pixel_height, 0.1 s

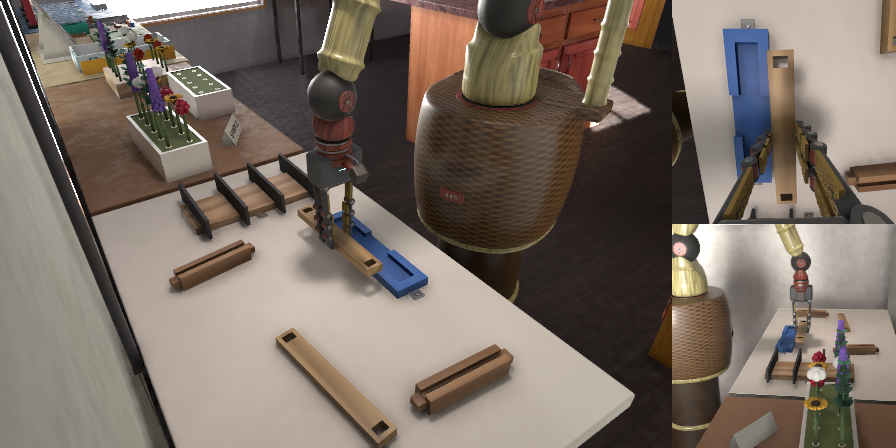R -22 559 798, -1 100 1, -83 0 -56, 35. Base. Camera 628, -2 56 83, 100 4 0

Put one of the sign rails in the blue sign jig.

R359227067502504500465 B500500500
